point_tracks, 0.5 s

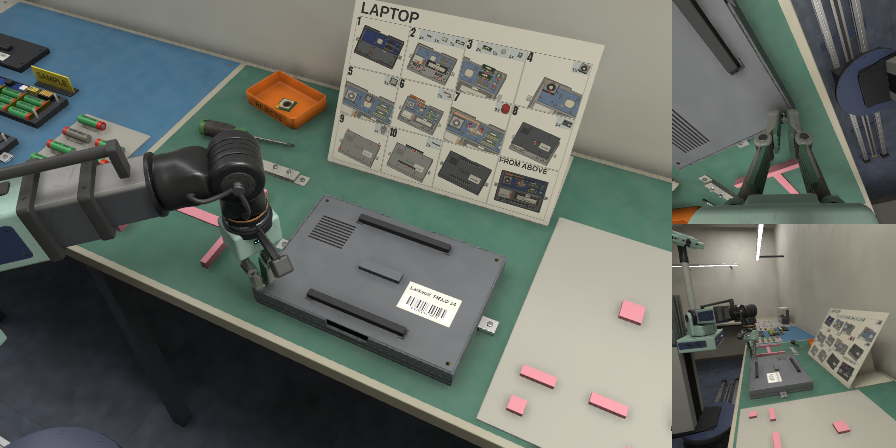R -114 80 971, 6 67 74, -82 46 -35, 7. Base. Camera 820, -6 -67 -74
0: (248.1, 222.7, 0.882)
1: (268.1, 271.0, 0.976)
2: (252.7, 279.7, 0.966)
base: (0.000, 0.000, 0.000)

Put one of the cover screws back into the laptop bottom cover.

0: (248.7, 225.5, 0.887)
1: (266.6, 274.6, 0.979)
2: (255.3, 280.8, 0.972)
